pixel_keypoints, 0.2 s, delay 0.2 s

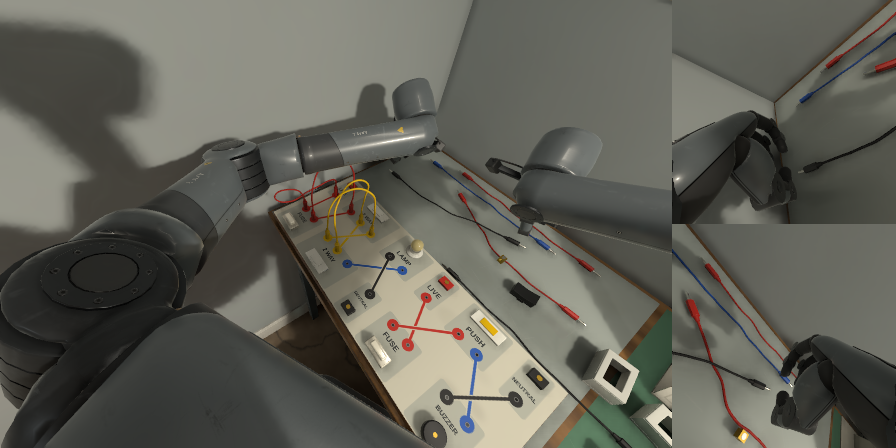R 415 10 546, 6 79 61, 82 -39 42, 10, tips 17 28 108, 26 65 109, 6 44 75, -13 40 67. L 175 -182 703, -26 50 82, -62 57 -54, 9, tips 17 -28 108, 26 -65 109, 6 -43 75, -13 -40 67. Base. Head 28 52. Camera 1329, -1 -61 -79

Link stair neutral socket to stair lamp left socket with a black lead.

R688438570682514541687506532t500499500i500500500m500500500r500500500 L585346501559403504564398497t500500500i500500500m500500500r500500499 B500500500
